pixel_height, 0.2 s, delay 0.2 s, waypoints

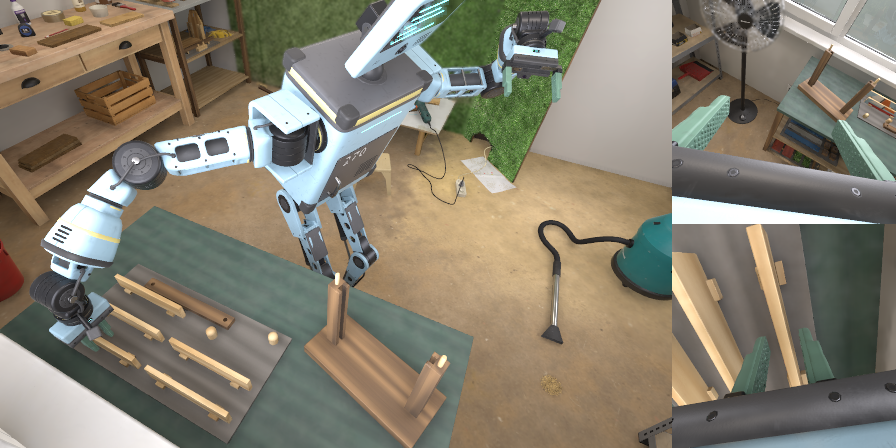R -556 859 430, 0 100 0, -44 0 -90, 32. L 503 404 872, -11 48 -87, -99 -5 10, 110. Base. Camera 930, 2 71 70, 100 -3 0

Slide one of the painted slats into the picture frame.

R103342052500499500500 L531092526500500500500 B500500500
